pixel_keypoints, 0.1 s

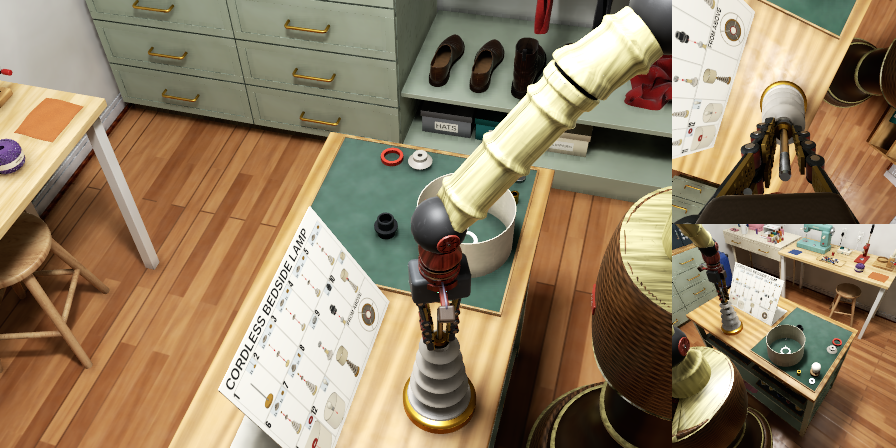R 177 185 1347, 10 66 74, 99 -14 -1, 23. Base. Camera 1383, -9 -66 -75

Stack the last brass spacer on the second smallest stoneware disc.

R602597500585662500617656500
